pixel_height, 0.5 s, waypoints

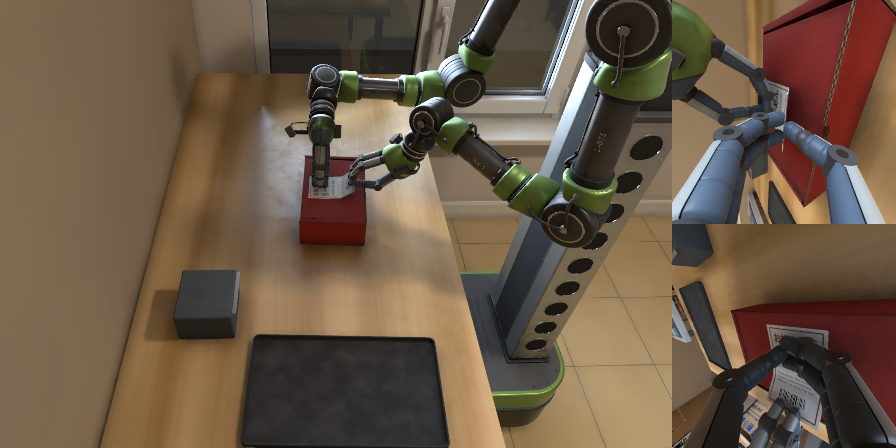R -10 831 947, -1 82 -58, 2 58 82, 0, tips 0 -5 144, 12 4 146, -12 3 146. L 73 823 945, -84 54 2, 54 84 -2, 0, tips 0 7 145, 12 -6 146, -12 -6 147. Base. Camera 928, 2 72 70, 100 -3 0

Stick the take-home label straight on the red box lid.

R331182095500500500500t500501500i500500500m500500500 L355179105500500500500t500494497i500505498m500507497 B500500500
